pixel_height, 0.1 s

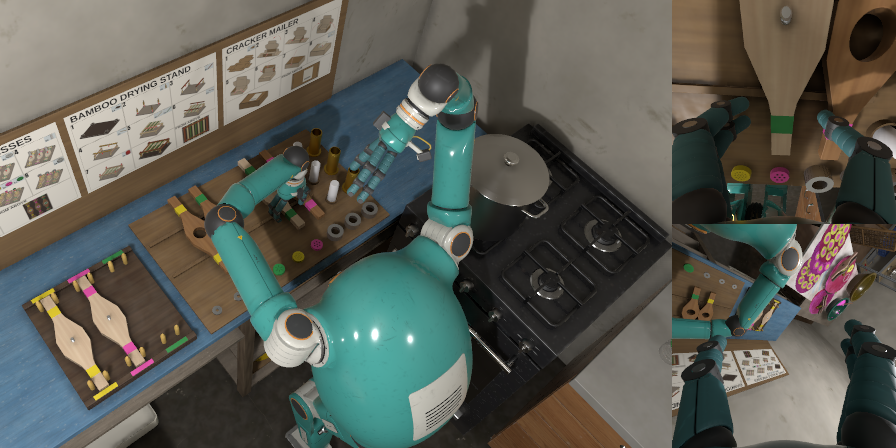R 172 964 743, -53 75 -41, -6 -51 -86, 126, tips 0 -75 146, 12 74 147, -12 74 147. L 68 1556 1063, -1 100 0, 76 1 65, 76, tips 0 47 145, 12 -46 146, -12 -46 147. Base. Camera 1600, 11 83 54, 99 -13 0

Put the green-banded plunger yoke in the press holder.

R356177636i500500500m500500500 L284204038500500500501t500500500i500500500m500500500 B500500500
